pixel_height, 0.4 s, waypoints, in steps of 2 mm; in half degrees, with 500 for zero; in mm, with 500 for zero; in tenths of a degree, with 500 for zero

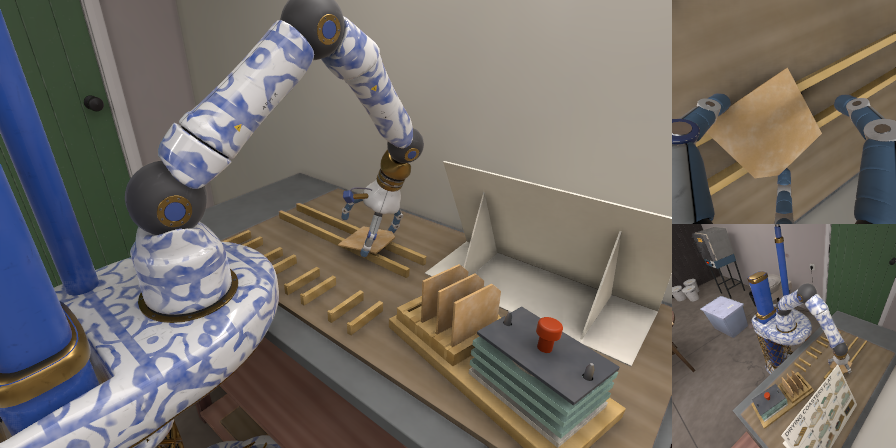R 58 516 918, -30 93 23, 15 -19 97, 124, tips 0 -72 146, 59 34 147, -60 35 147. Base. Camera 1360, -2 47 88, 100 4 0

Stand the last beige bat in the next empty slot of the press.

R362210447500500500497t500501501i500499500m502498500 B500500500
